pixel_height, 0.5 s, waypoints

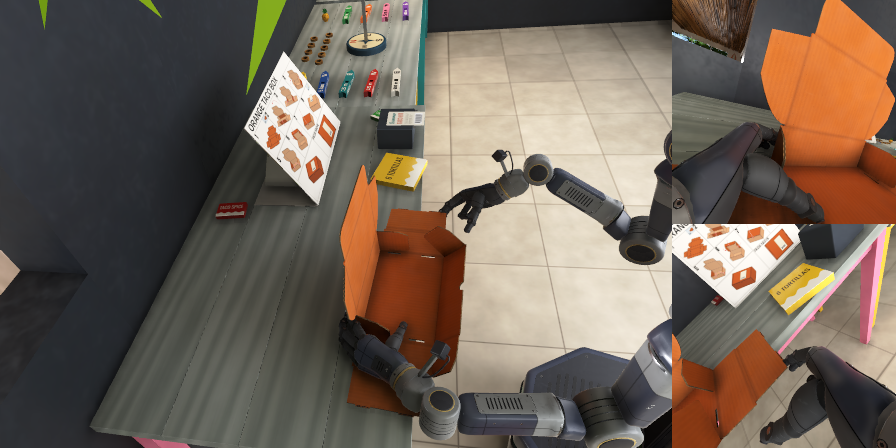R 204 873 843, -65 47 -60, -47 36 80, 92, tips 15 -6 124, 24 100 125, 6 100 125, -10 40 66, -21 39 60. L -24 854 539, -4 43 90, 92 37 -14, 96, tips 34 15 121, 21 -105 124, 4 -107 125, -13 -107 122, -28 -105 102. Base. Camera 874, -9 70 71, 99 12 0

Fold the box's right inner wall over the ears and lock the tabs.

R456218049541488526504t500494499i501506498m500506500r500501500l500500500 L372325012499500505500t479499500i501497499m500501500r500500500l500500500 B500500500
